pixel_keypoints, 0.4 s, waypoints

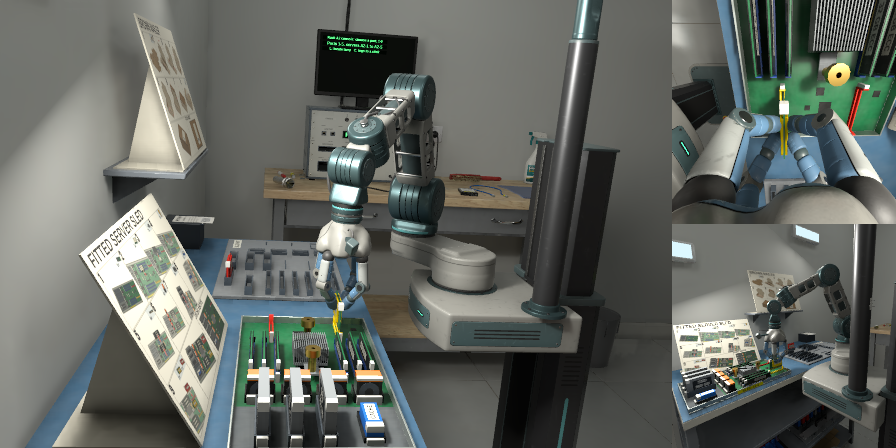R 6 148 1191, -9 97 22, -78 -21 60, 13, tips 0 -16 156, 16 0 157, 0 16 156, -16 0 156. Base. Camera 486, 7 -97 -22

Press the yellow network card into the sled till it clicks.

R508536504505625507497621501t500520488i467500476m500467477r532500477 B500500500
